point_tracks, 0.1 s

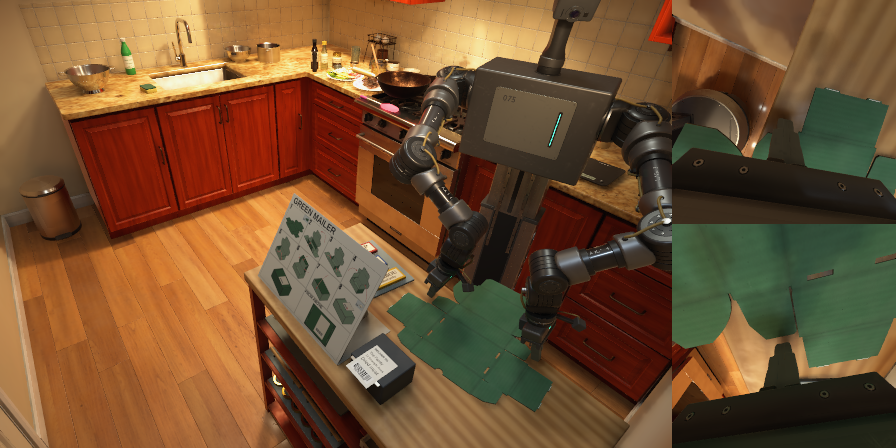R 295 211 1263, -19 70 69, -69 41 -60, 0. L 529 347 1085, 14 88 45, -69 41 -60, 0. Base. Camera 924, 3 -81 -58
0: (445.3, 267.3, 1.180)
1: (432.6, 290.0, 1.269)
2: (429.1, 293.3, 1.257)
10: (538.9, 318.8, 1.032)
11: (533.5, 356.4, 1.079)
12: (536.5, 351.8, 1.091)
base: (0.000, 0.000, 0.000)

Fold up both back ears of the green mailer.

0: (440.4, 266.8, 1.193)
1: (431.6, 291.8, 1.277)
2: (428.0, 295.2, 1.264)
10: (544.0, 323.9, 1.028)
11: (533.2, 359.0, 1.085)
12: (536.1, 354.4, 1.097)
base: (0.000, 0.000, -0.001)
